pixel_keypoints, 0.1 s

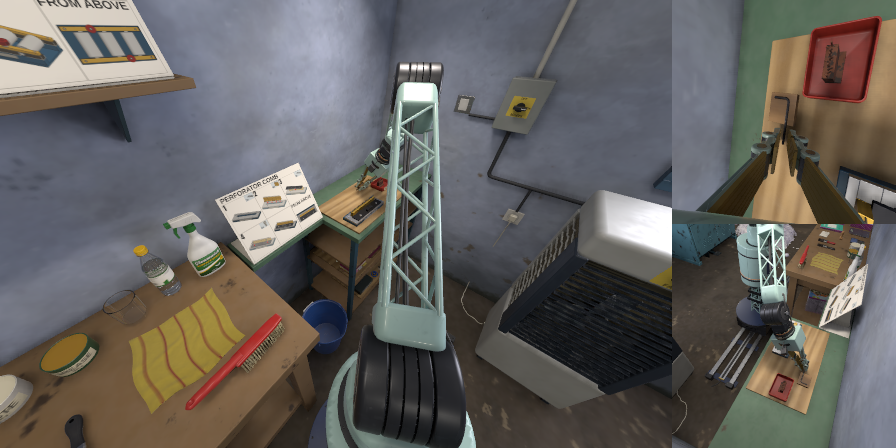R 148 -228 1332, -38 45 81, 65 75 -11, 14. Base. Camera 1600, 0 -76 -65

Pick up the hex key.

R533425508521440508525446508 B500500500
